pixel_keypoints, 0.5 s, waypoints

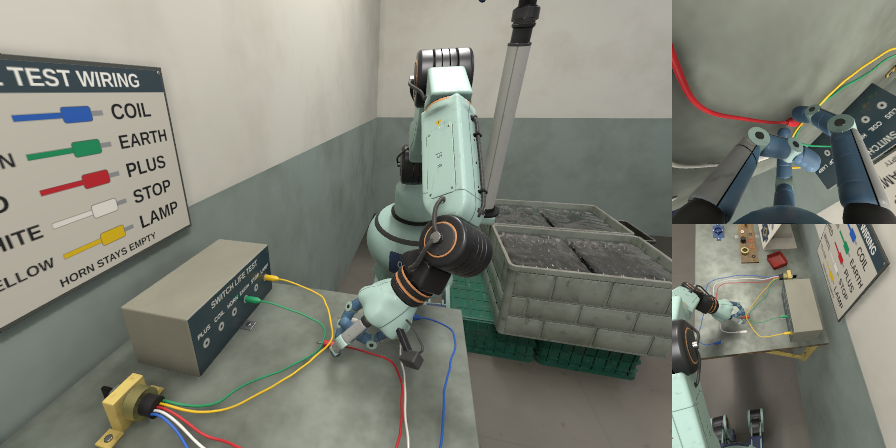R 15 205 548, -59 69 41, -78 -62 -7, 28, tips 0 29 103, 17 10 146, -16 10 146. Base. Camera 1204, -2 -93 -38

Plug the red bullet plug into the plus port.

R543615506508688506488665506t500500500i500499501m497498502 B500500500
